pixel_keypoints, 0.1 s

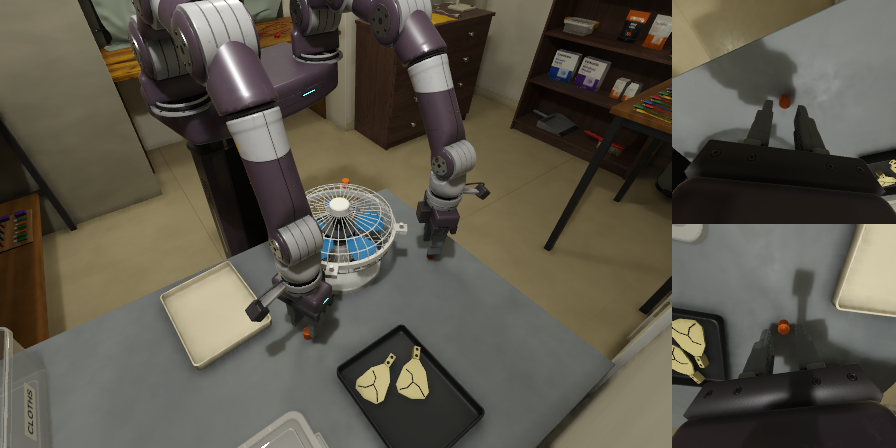R -56 185 666, 1 73 68, -83 -38 42, 32. L 220 43 813, 1 73 69, 6 68 -73, 32. Base. Camera 632, -2 -74 -68

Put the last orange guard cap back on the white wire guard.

R465586501481655501459635501 L604468501
